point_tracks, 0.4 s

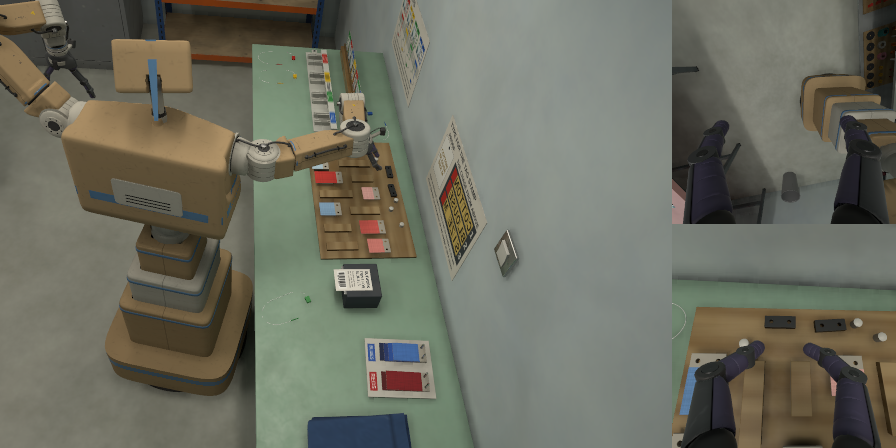R 153 -231 2043, 46 49 74, 10 80 -59, 45, tips 0 -31 146, 0 31 147. L -862 -436 1809, -15 60 79, 98 21 2, 126, tips 0 75 146, 0 -74 147. Base. Camera 1528, 15 -60 -79
0: (362.9, 140.1, 1.955)
1: (375.6, 153.3, 2.063)
2: (378.1, 166.4, 2.024)
3: (0.000, -0.031, 0.146)
4: (0.000, 0.031, 0.147)
10: (59.4, 57.4, 1.715)
11: (90.5, 93.2, 1.811)
12: (45.9, 83.3, 1.807)
13: (0.000, 0.075, 0.146)
14: (0.000, -0.074, 0.147)
base: (0.000, 0.000, 0.000)

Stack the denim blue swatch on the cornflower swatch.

0: (352.8, 123.2, 2.013)
1: (366.2, 136.5, 2.120)
2: (368.6, 148.9, 2.082)
3: (0.000, -0.032, 0.146)
10: (59.3, 57.5, 1.715)
11: (90.4, 93.3, 1.811)
12: (45.7, 83.5, 1.807)
